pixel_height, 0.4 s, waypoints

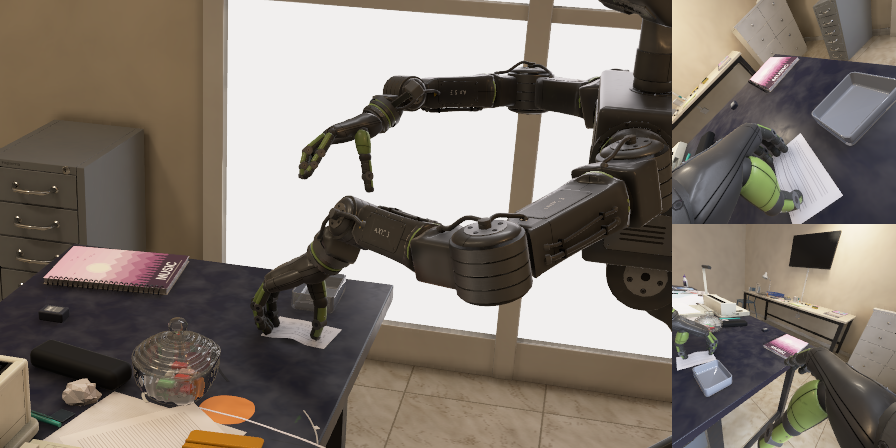R 30 618 1904, -12 83 -54, -94 -27 -20, 96, tips 15 -12 123, 21 106 124, 4 106 125, -13 107 122, -28 104 102. L -34 742 1549, 0 100 1, 90 0 -44, 58, tips 15 -10 124, 21 -81 125, 4 -84 125, -13 -77 121, -27 -79 109. Camera 756, 1 35 94, 100 -4 0

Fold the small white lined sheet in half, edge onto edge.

R338178138 L293324015492494495498t500499500i500501500m500502500r500501500l500500500
